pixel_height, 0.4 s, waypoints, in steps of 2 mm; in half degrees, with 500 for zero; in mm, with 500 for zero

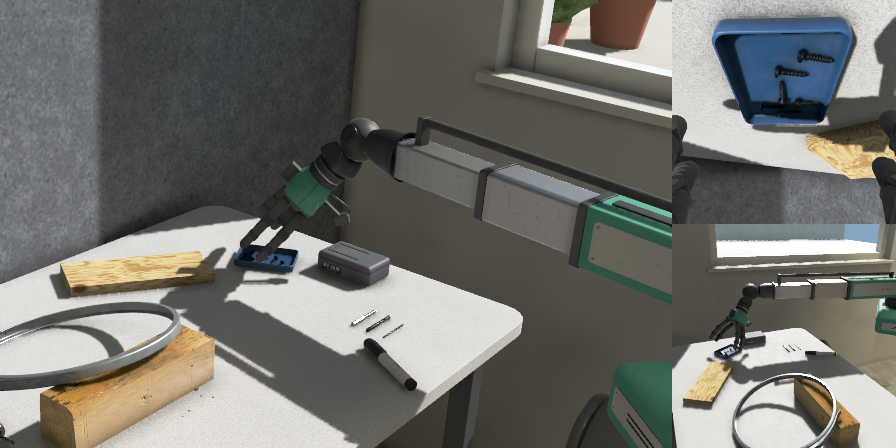R -69 766 1809, -64 77 8, -12 1 -99, 126, tips 18 -74 147, 18 73 147, -18 73 147, -18 -73 147. Camera 1571, 3 38 93, 100 -8 0

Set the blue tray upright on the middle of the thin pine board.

R261230404t500500500i500501500m500501500r500499500
